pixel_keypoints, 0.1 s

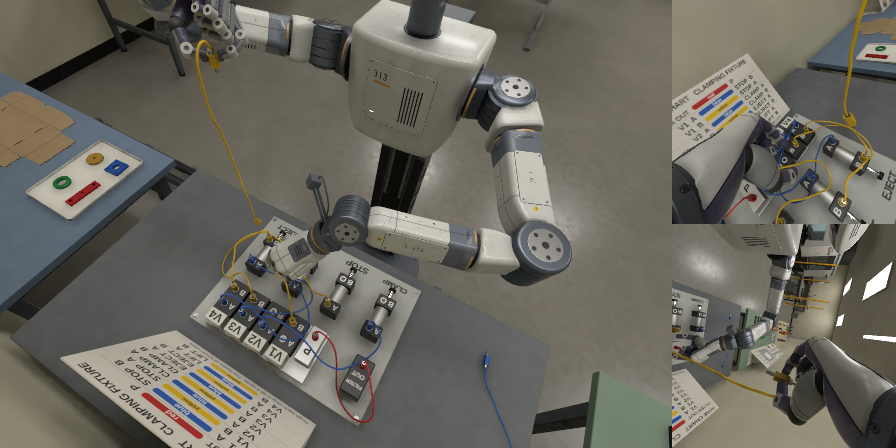R -173 -230 494, 12 99 2, 98 -12 13, 2, tips 18 34 107, 18 57 108, 7 45 62, -10 44 56, -22 42 51. L -111 77 769, -20 28 94, 87 -40 30, 21, tips 15 -22 124, 15 -72 125, 6 -44 74, -10 -41 66, -22 -39 59. Base. Camera 897, 3 -57 -82

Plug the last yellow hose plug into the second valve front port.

R368137500372258500384257499t500511495i503488492m500500500r500500500l500501499 L453533500457546499442555501t500500500i500500500m500500500r500500500l501500499 B500500500
